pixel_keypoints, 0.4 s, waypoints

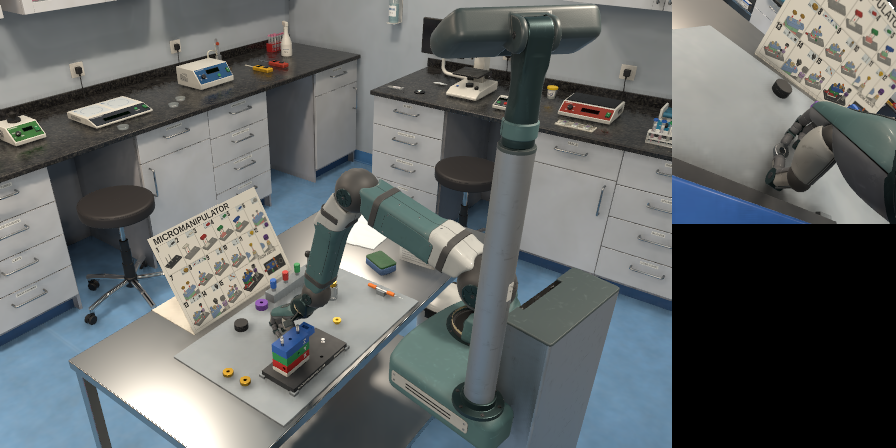R -152 325 1716, -7 90 44, -68 -36 64, 10, tips 17 25 106, 18 57 108, 6 44 72. Base. Camera 1125, 0 -87 -49

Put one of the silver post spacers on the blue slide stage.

R446588465447647468442641465t500501499i501497498m500500496
